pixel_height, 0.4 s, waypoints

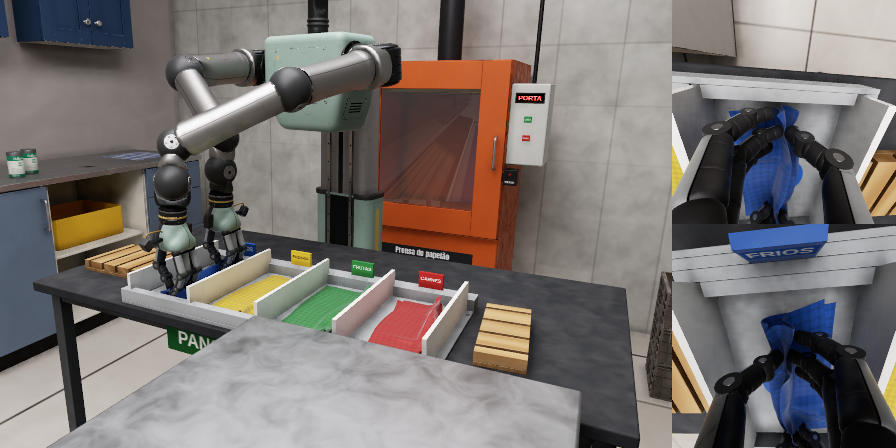R -285 423 1262, -4 100 3, 89 5 -44, 1, tips 0 -10 145, 23 20 147, 0 9 147, -23 20 147. L -360 425 1107, -7 100 4, -89 -8 45, 0, tips 0 10 145, 23 -20 147, 0 -8 146, -23 -20 146. Base. Camera 460, 0 25 97, 100 -1 0

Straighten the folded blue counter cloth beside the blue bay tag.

R224257048499500498499t500503499i500500500m500497499r500500500 L176279047499500498499t500497499i500500500m500502499r500500500 B500500500
